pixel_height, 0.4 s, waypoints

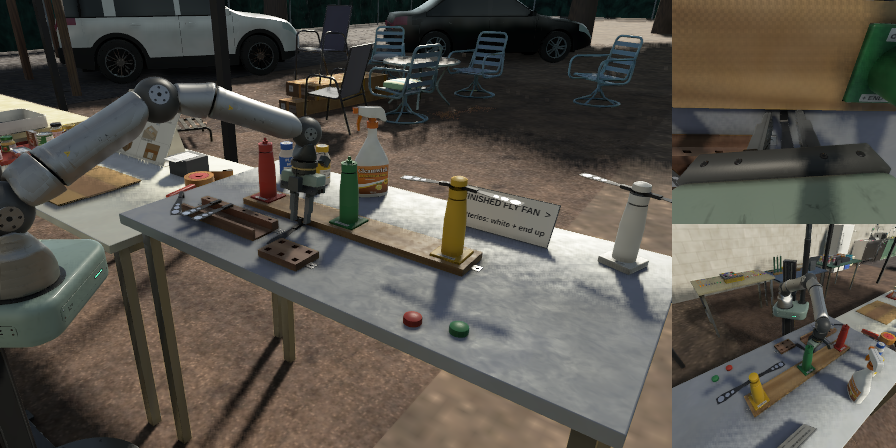R -95 541 1242, -9 99 -14, 85 0 -52, 31. Base. Camera 566, 0 41 91, 100 0 0

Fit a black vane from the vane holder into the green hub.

R300218021501500500500 B500500500
